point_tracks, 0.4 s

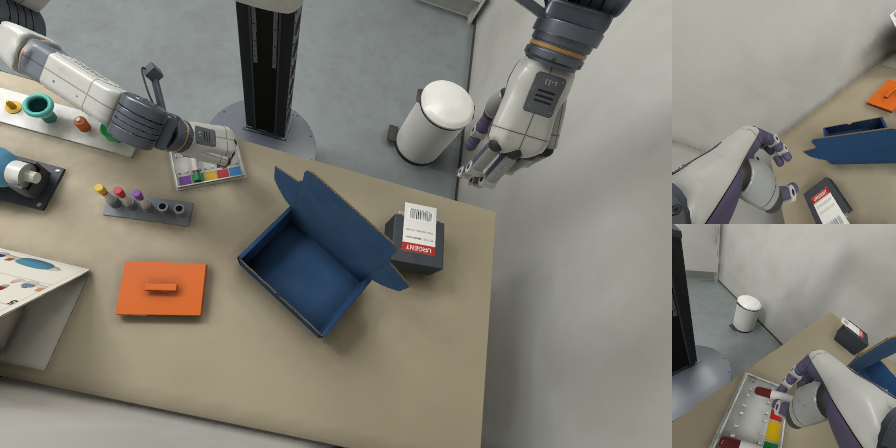R -253 -157 799, -19 15 97, 97 -8 21, 2, tips 15 35 124, 16 58 125, 6 45 63, -10 43 56, -22 41 51. L 181 -88 490, -18 31 93, 20 -92 34, 30, tips 15 -24 124, 24 -69 125, 7 -70 125, -10 -40 66, -21 -39 60. Camera 1612, 18 -31 -93
0: (211.4, 128.8, 0.682)
1: (213.5, 151.2, 0.796)
2: (223.9, 150.8, 0.801)
3: (0.015, 0.035, 0.124)
4: (0.016, 0.058, 0.125)
5: (0.006, 0.045, 0.063)
6: (-0.010, 0.043, 0.056)
7: (-0.022, 0.041, 0.051)
10: (531.5, 100.8, 0.378)
11: (471.9, 141.0, 0.499)
12: (469.1, 172.9, 0.481)
13: (0.015, -0.024, 0.124)
14: (0.024, -0.069, 0.125)
15: (0.007, -0.070, 0.125)
16: (-0.010, -0.040, 0.066)
17: (-0.021, -0.039, 0.060)

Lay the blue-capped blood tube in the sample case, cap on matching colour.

0: (219.6, 146.9, 0.702)
1: (221.5, 151.3, 0.818)
2: (230.6, 149.7, 0.821)
3: (0.016, 0.044, 0.121)
4: (0.018, 0.049, 0.123)
5: (0.006, 0.045, 0.062)
6: (-0.010, 0.044, 0.055)
7: (-0.021, 0.041, 0.051)
10: (531.6, 101.1, 0.378)
11: (472.0, 141.2, 0.499)
12: (469.1, 173.1, 0.481)
13: (0.015, -0.025, 0.124)
14: (0.024, -0.068, 0.125)
15: (0.006, -0.069, 0.125)
17: (-0.021, -0.039, 0.059)
